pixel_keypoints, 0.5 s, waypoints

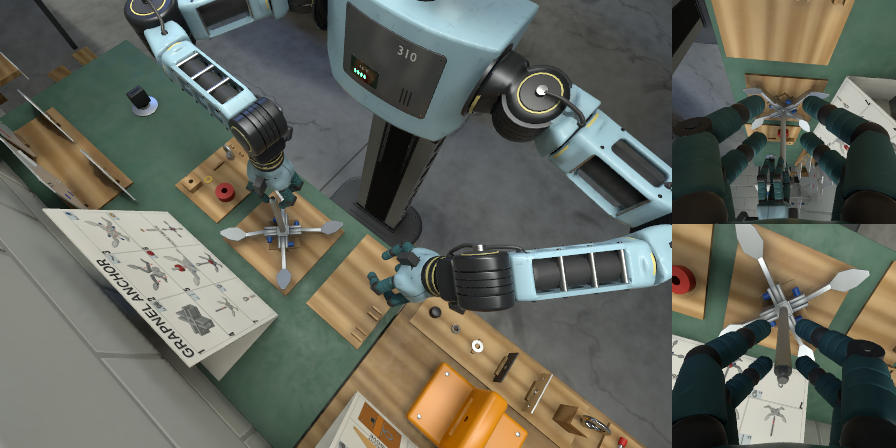R -125 -64 717, -3 38 92, 94 33 -11, 19, tips 19 -18 131, 19 17 131, -19 18 131, -19 -19 131. L 95 90 621, -40 9 91, -58 74 -33, 30, tips 18 23 131, 19 -23 131, -19 -24 131, -19 23 131. Base. Camera 843, 3 -38 -92

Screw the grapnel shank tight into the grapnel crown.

R421410498424464486440446509t500500500i500501500m500501500r500499500 L592575500543586500557555500i500500500m500500500r500500500
